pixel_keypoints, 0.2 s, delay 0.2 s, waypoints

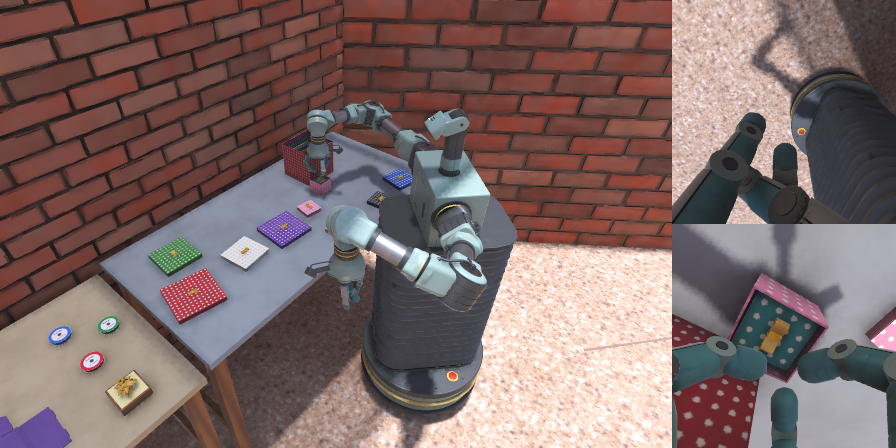R -71 -220 1851, 1 77 64, -65 49 -58, 22, tips 0 -21 132, 15 10 132, -16 9 132. L 26 182 1107, 1 77 64, -76 -42 51, 32, tips 0 -34 130, 16 -14 157, -15 -7 155. Base. Camera 1936, -1 -77 -64

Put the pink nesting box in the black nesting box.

R482384499486418499479424499t500505502i501500503m500500502 L510555500501596502518613498t500501501i500500500m500500500 B500500500
